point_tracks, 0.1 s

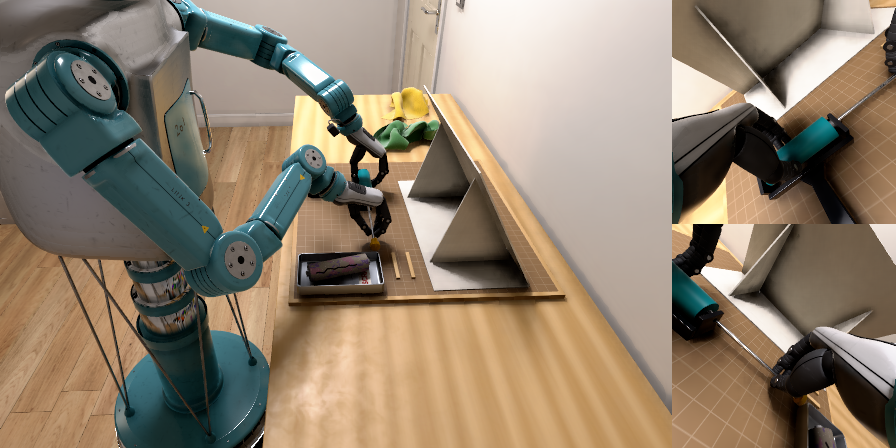R 80 12 993, 21 80 56, 98 -21 -8, 1, tips 16 39 124, 22 55 126, 4 55 125. L 77 -111 1154, -13 86 49, -99 -10 -9, 29, tips 16 -24 124, 21 -67 125, 4 -68 125. Camera 638, 0 -81 -59
0: (361.3, 182.6, 0.925)
1: (366.4, 229.6, 0.994)
2: (375.9, 227.6, 0.992)
3: (0.016, 0.039, 0.124)
4: (0.022, 0.055, 0.126)
5: (0.004, 0.055, 0.125)
10: (372.9, 135.0, 1.096)
11: (355.5, 178.6, 1.152)
12: (374.1, 180.7, 1.156)
13: (0.016, -0.024, 0.124)
14: (0.021, -0.067, 0.125)
15: (0.004, -0.068, 0.125)

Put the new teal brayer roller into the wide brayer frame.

0: (361.3, 181.0, 0.930)
1: (366.6, 227.8, 0.999)
2: (375.6, 225.9, 0.997)
3: (0.017, 0.051, 0.120)
4: (0.021, 0.048, 0.123)
5: (0.005, 0.051, 0.123)
10: (372.8, 135.6, 1.097)
11: (358.2, 179.5, 1.154)
12: (371.2, 180.9, 1.157)
13: (0.017, -0.046, 0.118)
14: (0.020, -0.055, 0.122)
15: (0.005, -0.061, 0.123)
